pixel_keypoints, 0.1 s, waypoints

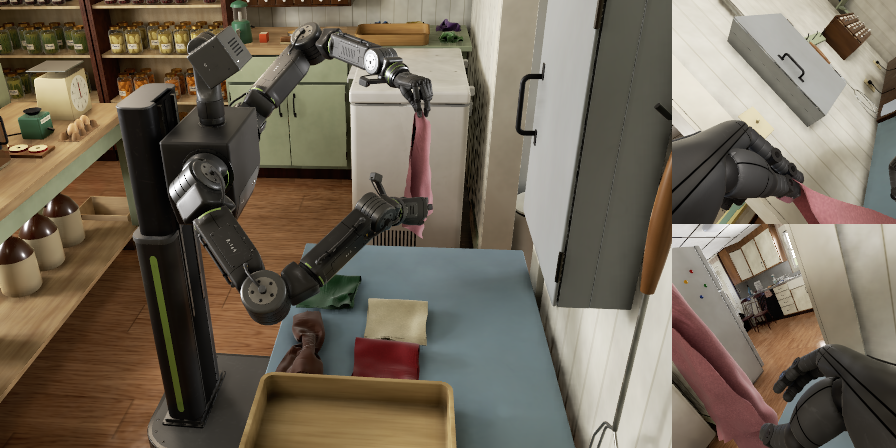R 180 -47 1567, 0 -4 100, 100 -4 0, 30, tips 13 18 104, 20 60 105, 5 60 105, -8 33 56, -18 33 50. L 208 -269 1579, 34 94 -4, -44 20 88, 0, tips 13 -35 106, 22 -41 105, 4 -41 106, -8 -36 47, -18 -35 43. Base. Camera 1675, -3 -88 -47

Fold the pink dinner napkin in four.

R578470507564469506581469506t500505499i500497499m500498499r500500499l499500499 L567265500581336502587330498t501483495i497507497m500508496r500500500l501501501 B500500500
